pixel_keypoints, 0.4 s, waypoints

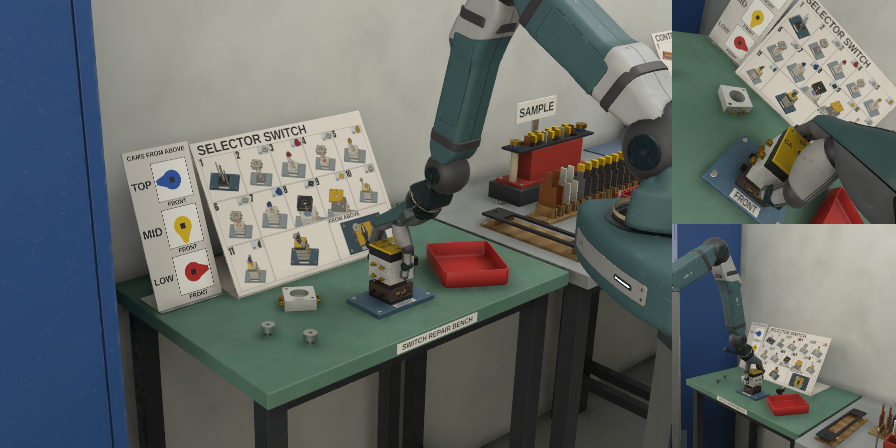R 100 77 1731, -1 93 36, -64 -28 72, 53, tips 15 12 124, 23 80 125, 7 80 125. Base. Camera 757, 0 -93 -36

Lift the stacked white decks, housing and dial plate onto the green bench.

R557448495565549498543534492t501518497i499491499m500490498 B500500500
